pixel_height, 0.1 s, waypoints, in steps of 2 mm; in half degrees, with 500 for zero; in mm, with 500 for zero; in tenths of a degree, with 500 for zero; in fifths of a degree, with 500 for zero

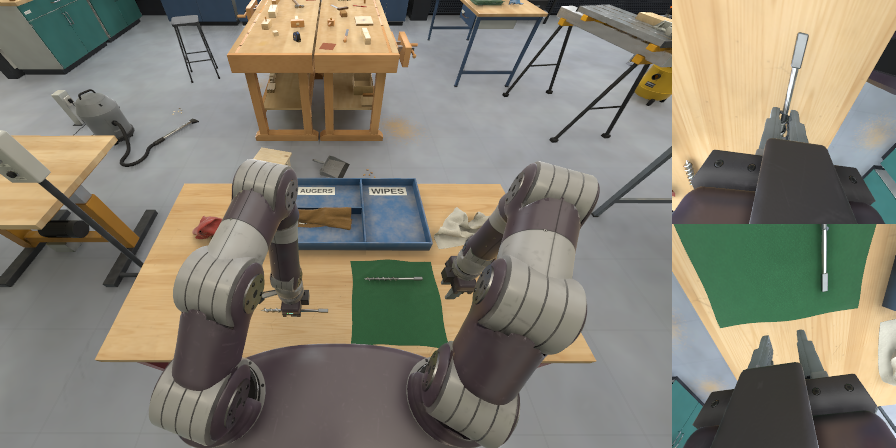R 344 762 339, 0 100 1, -1 -1 100, 36. L -123 805 291, -1 100 -1, 0 -1 -100, 14. Base. Head 0 52. Camera 1672, 0 79 61, 100 0 0

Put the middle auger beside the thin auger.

R447288455500499500500 L313304434500500499486 B500500500 E502500
